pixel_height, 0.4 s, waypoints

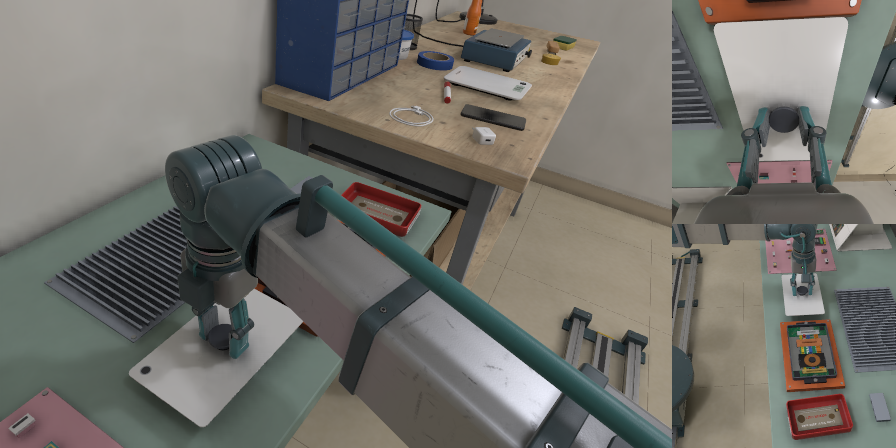R -93 462 385, 0 100 0, 86 1 -52, 36. Camera 509, 6 58 81, 99 -10 0

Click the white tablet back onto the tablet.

R293264058500500500490
